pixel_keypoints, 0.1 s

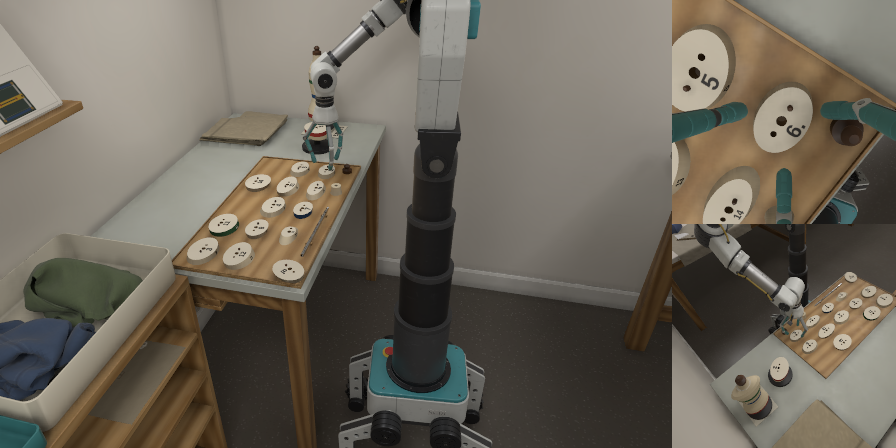R -31 -217 1793, 2 84 55, 97 12 -22, 74, tips 0 -43 199, 38 22 200, -37 22 200. Base. Camera 1652, -3 -84 -55

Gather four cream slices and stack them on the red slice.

R489357500476404501504408499t500500500i500500500m500500500 B500500500
